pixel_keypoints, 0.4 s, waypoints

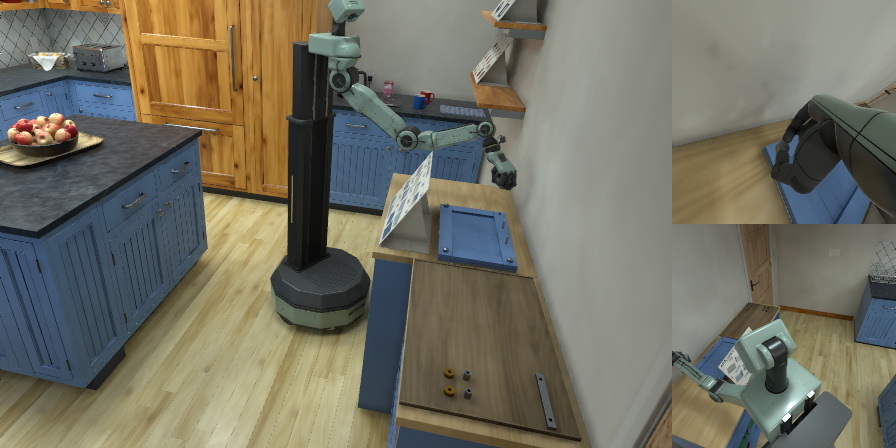R 720 -155 1997, 0 86 51, 47 45 -76, 6, tips 23 38 129, 24 72 131, 8 54 76, -13 52 67. Base. Camera 912, 6 -88 -48

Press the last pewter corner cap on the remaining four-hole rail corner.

R667434495662472492664473496t501512494i502489495m500500500r500500500 B500500500
